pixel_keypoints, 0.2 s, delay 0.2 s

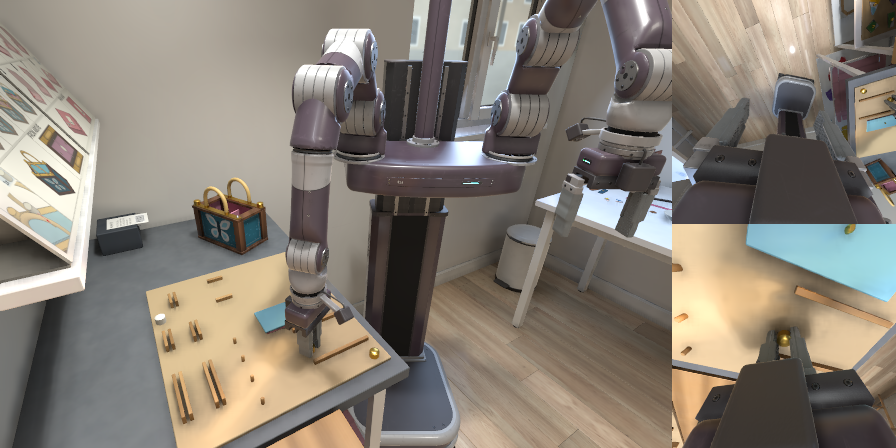R -54 252 731, -1 89 46, 49 -39 78, 20. L 414 5 564, -1 89 45, -100 -1 -2, 94. Base. Camera 578, 1 -89 -45

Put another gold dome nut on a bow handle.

R470586479469662491474652471 L784393500720502500790503500 B500500500
